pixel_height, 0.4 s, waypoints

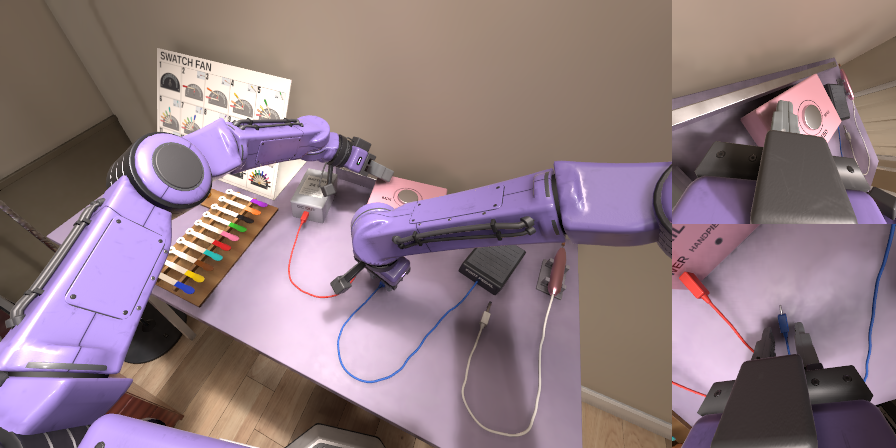R 100 568 323, 18 97 19, 72 0 -69, 31. L 121 495 562, 83 54 8, 37 -44 -82, 0. Base. Camera 605, 0 77 64, 100 0 0

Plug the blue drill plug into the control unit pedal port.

R383280014500500499495 L385177099499501502500 B500500500
